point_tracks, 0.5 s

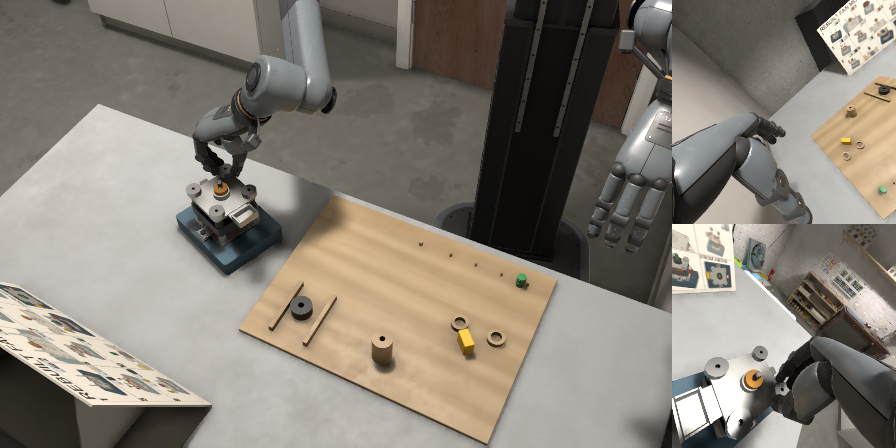R -189 -96 1283, 4 63 77, -95 -23 23, 16, tips 16 29 123, 25 61 124, 6 62 123, -13 42 57. L 357 -28 946, 3 64 77, 55 -65 52, 96, tips 17 13 122, 29 -106 123, 6 -107 125, -18 -107 121. Base. Camera 1038, -3 -64 -77
0: (211.9, 113.2, 1.190)
1: (233.2, 168.4, 1.278)
2: (213.6, 163.9, 1.287)
3: (0.016, 0.029, 0.123)
4: (0.025, 0.061, 0.124)
5: (0.006, 0.062, 0.123)
6: (-0.013, 0.042, 0.057)
10: (648.5, 130.5, 0.854)
11: (637.2, 172.2, 0.976)
12: (603.8, 231.5, 0.916)
13: (0.017, 0.013, 0.122)
14: (0.029, -0.106, 0.123)
15: (0.006, -0.107, 0.125)
16: (-0.018, -0.107, 0.121)
base: (0.000, 0.000, 0.000)

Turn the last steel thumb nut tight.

0: (213.0, 113.0, 1.190)
1: (234.7, 169.4, 1.277)
2: (213.6, 162.2, 1.289)
3: (0.017, 0.025, 0.123)
4: (0.025, 0.063, 0.124)
5: (0.006, 0.064, 0.123)
6: (-0.013, 0.041, 0.057)
10: (648.6, 129.5, 0.854)
11: (637.2, 171.4, 0.976)
12: (603.8, 230.6, 0.916)
